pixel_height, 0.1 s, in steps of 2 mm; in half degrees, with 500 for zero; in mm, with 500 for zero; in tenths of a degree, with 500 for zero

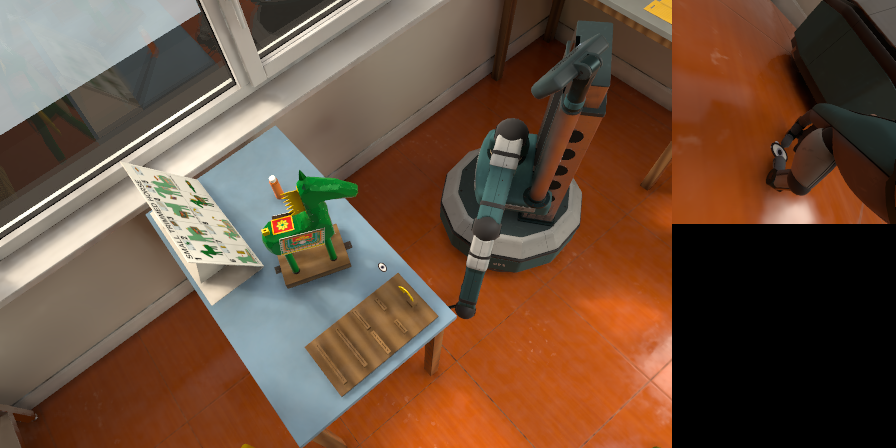R 252 2112 731, 10 99 2, 23 -4 97, 9, tips 17 27 106, 19 59 108, 6 43 68. Base. Camera 2108, -13 88 47, 99 14 0

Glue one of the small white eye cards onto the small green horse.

R465296000500500500491t500502499i501495498m500500498 B500500500
